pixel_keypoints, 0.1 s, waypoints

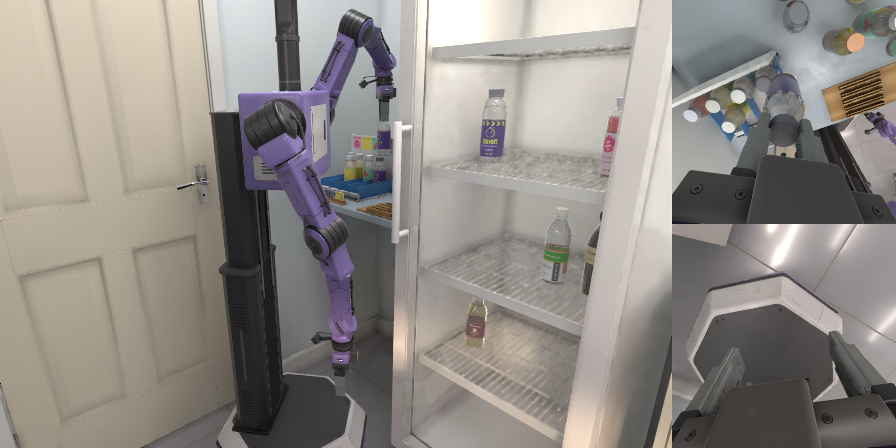R 23 489 1341, 2 95 30, -18 30 -94, 94. L 191 -423 1713, 3 95 31, 11 30 -95, 30. Base. Camera 1341, -2 -95 -30

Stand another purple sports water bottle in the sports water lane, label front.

R506682500509715500503750500 L534300503535347506531346499 B500500499
